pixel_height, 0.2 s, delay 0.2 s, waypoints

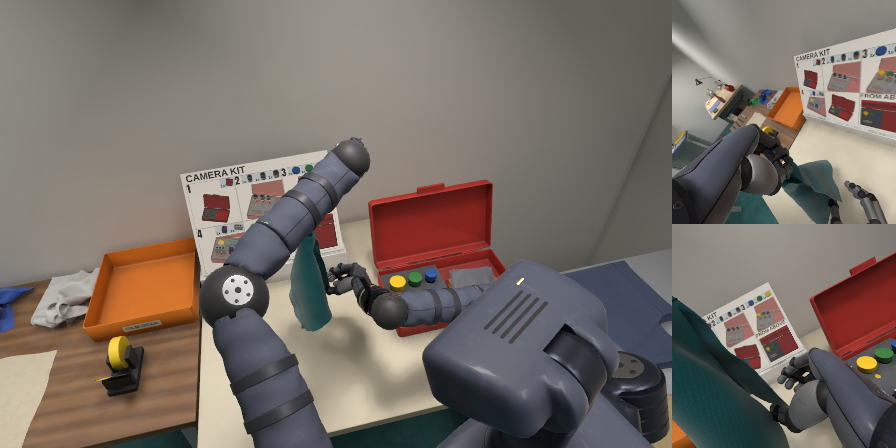R -73 781 709, -83 47 30, 34 0 94, 27, tips 15 26 124, 21 68 125, 4 68 125, -13 68 122, -27 70 109. L -105 594 693, -3 100 0, 95 3 -31, 0, tips 16 -47 121, 22 -58 126, 3 -55 124, -13 -52 122, -28 -53 109. Base. Camera 977, -4 64 76, 100 7 0

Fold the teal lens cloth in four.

R326284195500500500488t500505500i500495500m500492500r500492500l500494500 L305228383t504476487i498519492m501507497r500499500l500500500 B500500500
